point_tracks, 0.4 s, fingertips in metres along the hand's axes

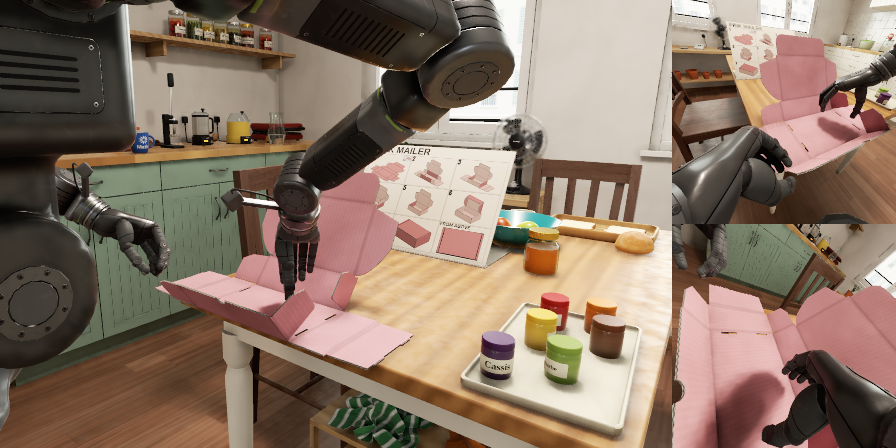R -84 108 857, -1 98 22, -14 -22 97, 76, tips 15 1 125, 21 92 125, 4 92 125, -12 93 122, -27 94 107. L -346 79 915, 45 84 -30, -73 15 -67, 12, tips 15 -33 124, 21 -60 125, 4 -60 125, -12 -61 122, -28 -63 109. Base. Camera 353, 1 -97 -22
0: (286.8, 217.8, 0.831)
1: (288.6, 294.2, 0.811)
2: (286.1, 275.6, 0.903)
3 thumb: (0.015, 0.001, 0.125)
4 index: (0.021, 0.092, 0.125)
5 middle: (0.004, 0.092, 0.125)
6 ring: (-0.012, 0.093, 0.122)
7 little: (-0.027, 0.094, 0.107)
10: (130.4, 211.9, 0.951)
11: (142.5, 266.8, 0.904)
12: (159.4, 263.3, 0.925)
13 thumb: (0.015, -0.033, 0.124)
14 index: (0.021, -0.060, 0.125)
15 middle: (0.004, -0.060, 0.125)
16 ring: (-0.012, -0.061, 0.122)
17 little: (-0.028, -0.063, 0.109)
base: (0.000, 0.000, 0.000)

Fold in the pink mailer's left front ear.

0: (286.7, 236.9, 0.837)
1: (288.5, 313.2, 0.817)
2: (286.1, 292.7, 0.910)
6 ring: (-0.012, 0.092, 0.121)
7 little: (-0.027, 0.095, 0.107)
10: (120.8, 230.6, 0.931)
11: (134.4, 286.1, 0.881)
12: (151.7, 281.9, 0.903)
14 index: (0.021, -0.060, 0.126)
